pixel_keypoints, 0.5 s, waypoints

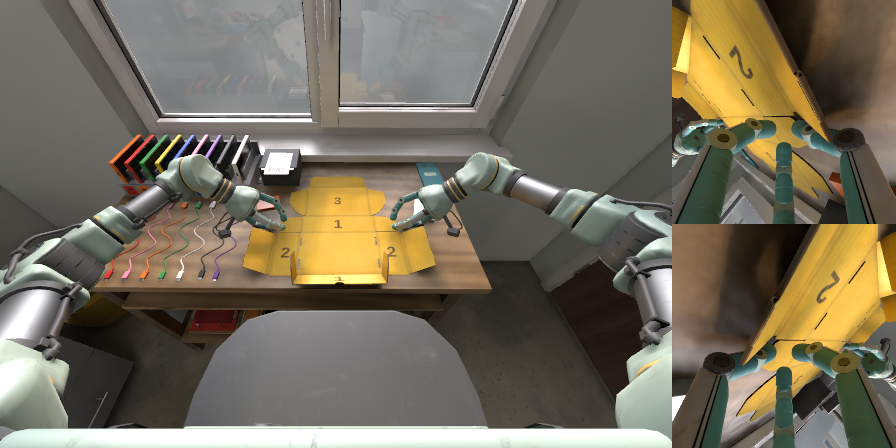R 173 -4 678, -69 48 54, -72 -45 -53, 20, tips 0 -18 147, 16 9 147, -15 9 147. L -158 -1 676, 69 47 55, -72 46 52, 20, tips 0 18 147, 15 -9 147, -15 -9 147. Base. Head 0 49. Camera 536, 0 -65 -76

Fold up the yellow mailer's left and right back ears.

R597459487563499492552488485t500500500i500500500m500500500 L407461488441500493451488486t500500500i500500500m500500500 B500500500
